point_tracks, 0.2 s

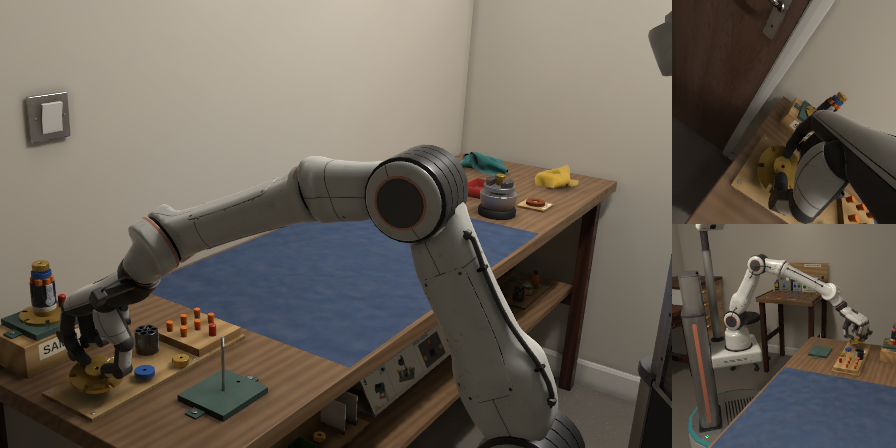R -387 239 1285, -5 94 35, -84 -23 49, 15, tips 24 41 155, 26 90 156, 9 64 89, -14 61 79, -31 60 72. Base. Camera 703, 3 -94 -33
0: (92.6, 303.6, 1.243)
1: (104.2, 373.7, 1.276)
2: (89.4, 366.9, 1.293)
3: (0.024, 0.041, 0.155)
4: (0.026, 0.090, 0.156)
5: (0.009, 0.064, 0.089)
6: (-0.014, 0.061, 0.079)
7: (-0.031, 0.060, 0.072)
base: (0.000, 0.000, 0.000)

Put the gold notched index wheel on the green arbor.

0: (110.4, 292.3, 1.240)
1: (119.2, 361.6, 1.276)
2: (109.4, 358.6, 1.284)
3: (0.027, 0.061, 0.146)
4: (0.029, 0.071, 0.147)
5: (0.009, 0.063, 0.090)
6: (-0.015, 0.060, 0.080)
7: (-0.031, 0.059, 0.072)
